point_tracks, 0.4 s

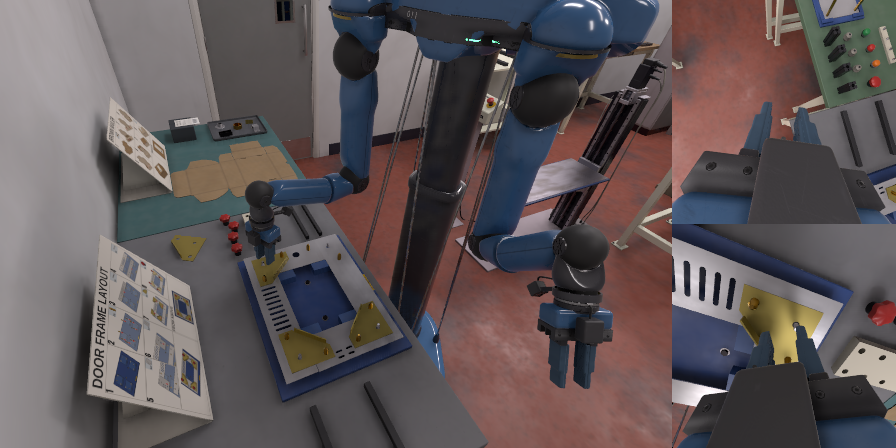R -213 99 1076, -5 79 62, -81 -39 43, 30. L 396 260 604, -3 100 7, -100 -3 -1, 30. Base. Camera 861, 3 -77 -64
0: (261.4, 224.5, 1.003)
1: (270.5, 259.3, 1.066)
2: (258.3, 252.1, 1.087)
10: (574.4, 307.3, 0.595)
11: (554.0, 376.3, 0.604)
12: (583.5, 377.0, 0.604)
base: (0.000, 0.000, 0.000)

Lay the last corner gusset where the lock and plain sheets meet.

0: (229.5, 216.2, 1.028)
1: (229.8, 252.7, 1.081)
2: (228.5, 241.7, 1.118)
10: (574.0, 307.3, 0.595)
11: (553.6, 376.4, 0.604)
12: (583.2, 377.1, 0.604)
